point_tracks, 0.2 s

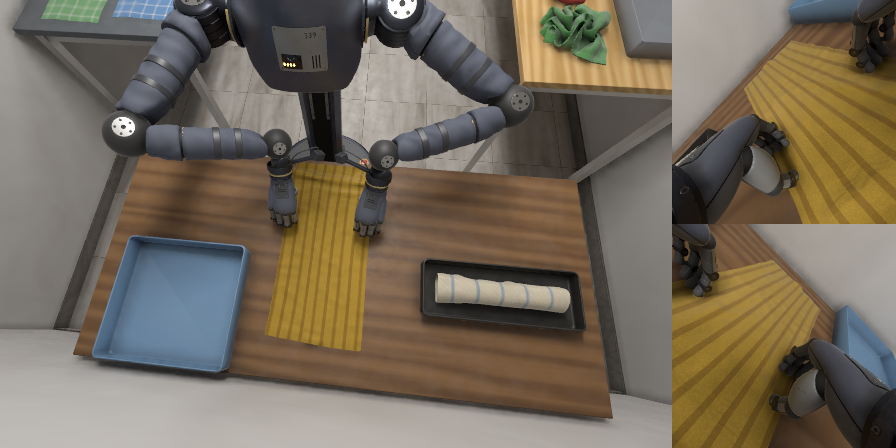R -123 -36 927, 3 31 95, 0 95 -31, 38, tips 15 20 125, 21 73 125, 4 73 125, -13 74 121, -28 76 109. L 77 -11 912, 3 31 95, 28 -91 29, 38, tips 15 -20 124, 21 -73 125, 4 -73 125, -12 -74 122, -28 -76 110. Base. Camera 877, -3 -32 -95
0: (285.6, 194.5, 0.813)
1: (293.3, 201.7, 0.936)
2: (292.6, 220.2, 0.918)
3: (0.015, 0.020, 0.125)
4: (0.021, 0.073, 0.125)
5: (0.004, 0.073, 0.125)
6: (-0.013, 0.074, 0.121)
7: (-0.028, 0.076, 0.109)
10: (364.0, 203.7, 0.798)
11: (364.2, 210.2, 0.920)
12: (359.1, 228.4, 0.903)
13: (0.015, -0.020, 0.124)
14: (0.021, -0.073, 0.125)
15: (0.004, -0.073, 0.125)
16: (-0.012, -0.074, 0.122)
17: (-0.028, -0.076, 0.110)
base: (0.000, 0.000, 0.000)

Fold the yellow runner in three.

0: (285.8, 194.8, 0.819)
1: (293.5, 203.2, 0.941)
2: (292.8, 218.9, 0.925)
3: (0.015, 0.025, 0.125)
4: (0.021, 0.068, 0.125)
5: (0.004, 0.069, 0.125)
6: (-0.013, 0.069, 0.121)
7: (-0.028, 0.072, 0.109)
10: (363.9, 204.2, 0.804)
11: (363.8, 211.6, 0.925)
12: (359.4, 227.5, 0.910)
13: (0.015, -0.024, 0.124)
14: (0.021, -0.068, 0.125)
15: (0.004, -0.069, 0.125)
16: (-0.013, -0.070, 0.122)
17: (-0.028, -0.073, 0.110)
